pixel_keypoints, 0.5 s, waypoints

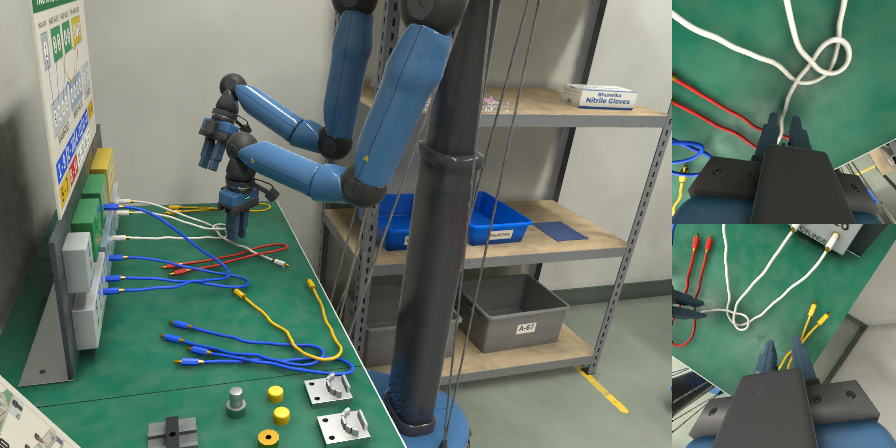R -349 -162 1508, -30 95 -1, -85 -26 46, 24. L -247 25 1364, -14 89 43, 53 -30 79, 19. Base. Camera 613, 7 -92 -39

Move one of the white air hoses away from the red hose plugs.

R386348500 L401459508403521508393528508
